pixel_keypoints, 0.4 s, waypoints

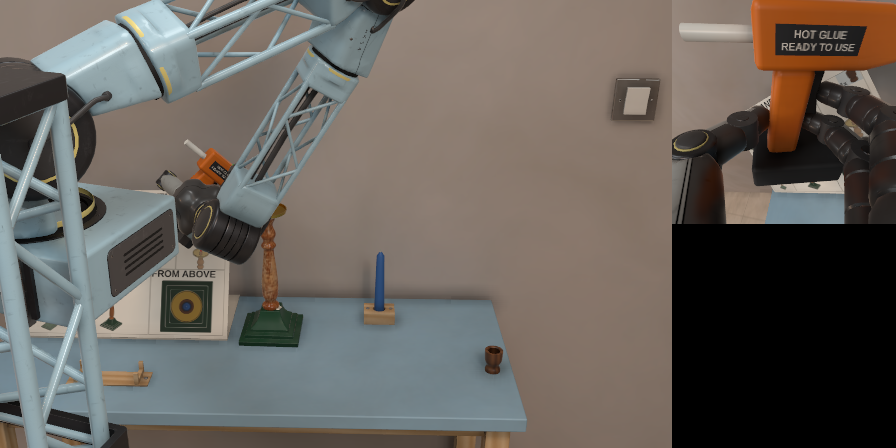R -274 -50 1532, -38 -23 90, 67 60 44, 26, tips 0 -25 175, 30 38 177, 0 25 178, -30 95 176. Camera 878, 0 -92 -39

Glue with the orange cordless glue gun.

R369476501347448503360463499t500513495i500493499m500481494r500500500
